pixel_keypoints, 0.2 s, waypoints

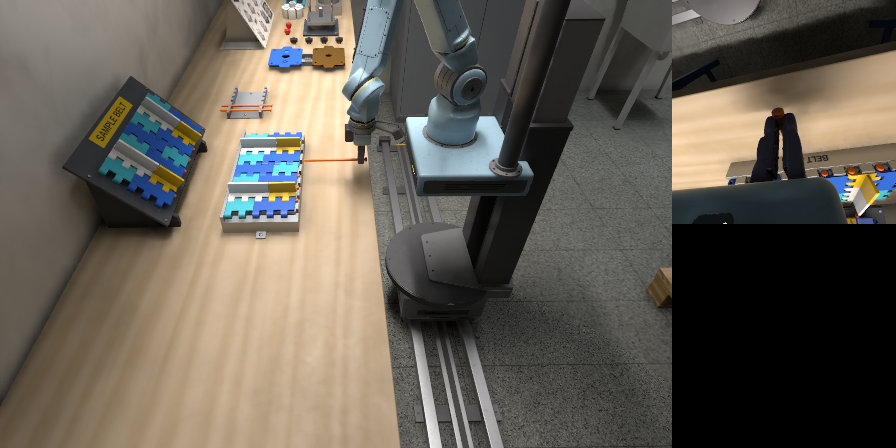R 66 -174 1171, 1 73 68, 2 68 -73, 6. Base. Camera 738, -1 -73 -68

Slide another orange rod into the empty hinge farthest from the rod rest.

R524343503523400500523405505 B500500500
